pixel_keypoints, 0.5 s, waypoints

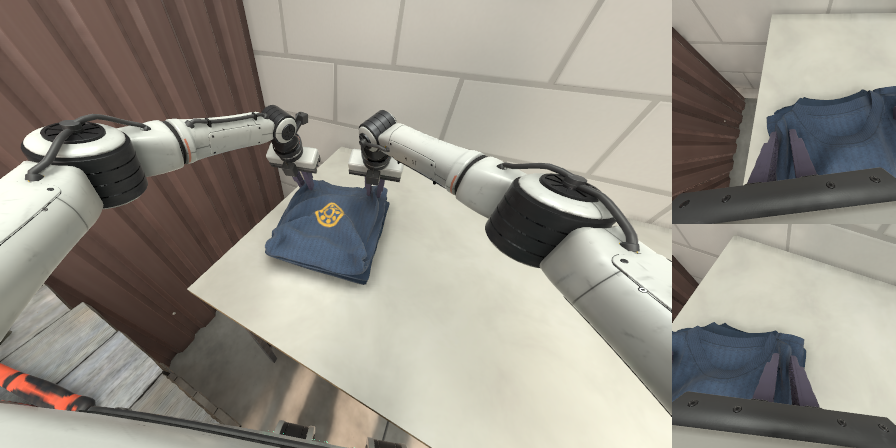R 117 -99 684, 13 32 94, 96 21 -20, 19. L -95 -127 718, 11 33 94, 97 19 -18, 21. Base. Head 8 46. Camera 503, 0 -70 -72

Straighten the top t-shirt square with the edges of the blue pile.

R536417503531449501540451504 L461408497476441499467439497 B500500500 E500500
